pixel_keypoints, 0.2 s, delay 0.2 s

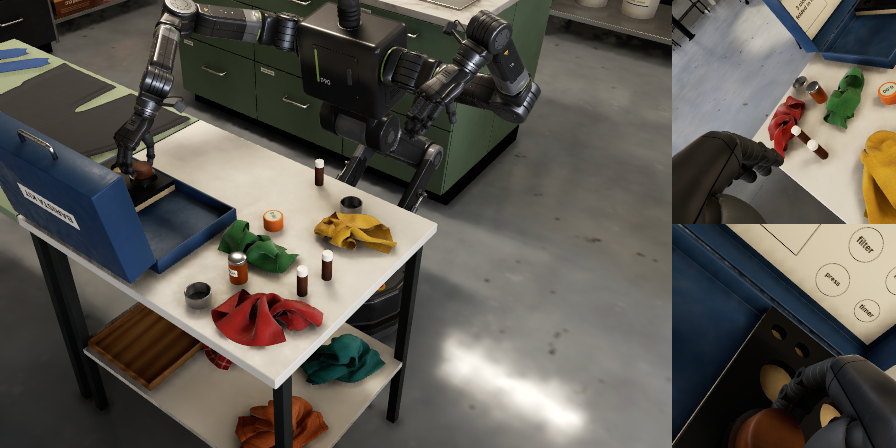R -508 -148 1743, -3 79 61, -58 48 -65, 45, tips 15 15 124, 24 75 125, 6 74 125, -10 43 56, -22 42 51. L 204 -213 1446, -3 79 61, 87 -27 40, 96, tips 15 12 123, 21 -106 124, 4 -106 125, -13 -107 122, -28 -104 102. Base. Camera 1044, 3 -79 -61

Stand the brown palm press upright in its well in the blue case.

R298356503313411500298423506t502523496i499489498m500489497r500500500l501499501 L600273500 B500500500
